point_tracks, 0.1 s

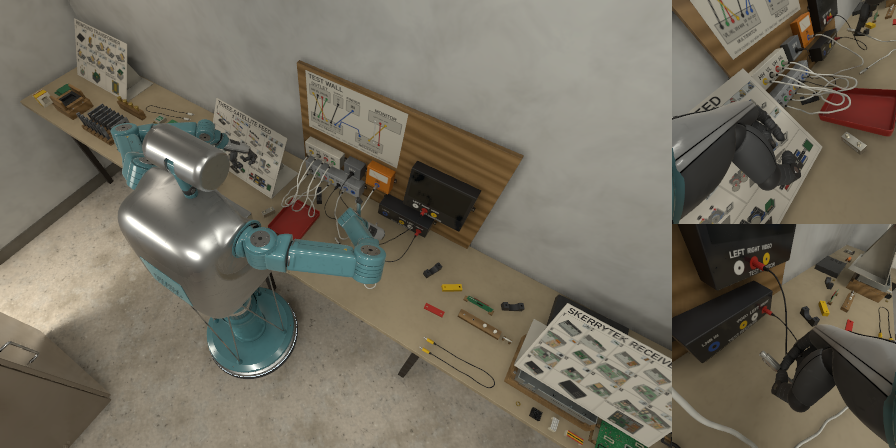R 145 35 1528, -2 9 100, 90 43 -2, 0, tips 17 38 107, 19 53 109, 6 46 62. L -379 -242 1614, 10 72 68, -91 34 -22, 10, tips 17 -29 106, 18 -65 108, 6 -43 74. Base. Camera 1418, 1 -54 -84
0: (375.2, 229.6, 1.408)
1: (369.2, 230.7, 1.528)
2: (373.7, 232.8, 1.528)
3: (0.017, 0.038, 0.107)
4: (0.019, 0.053, 0.109)
5: (0.006, 0.046, 0.062)
10: (237.3, 141.0, 1.532)
11: (241.8, 166.8, 1.611)
12: (248.7, 164.6, 1.617)
13: (0.017, -0.029, 0.106)
14: (0.018, -0.065, 0.108)
15: (0.006, -0.043, 0.074)
base: (0.000, 0.000, 0.000)

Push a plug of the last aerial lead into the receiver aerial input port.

0: (376.1, 227.4, 1.459)
1: (369.1, 228.7, 1.578)
2: (373.4, 231.0, 1.578)
3: (0.020, 0.058, 0.093)
4: (0.023, 0.034, 0.094)
5: (0.006, 0.046, 0.063)
10: (237.3, 140.9, 1.532)
11: (241.7, 166.8, 1.611)
12: (248.7, 164.6, 1.617)
14: (0.017, -0.065, 0.107)
15: (0.006, -0.044, 0.074)
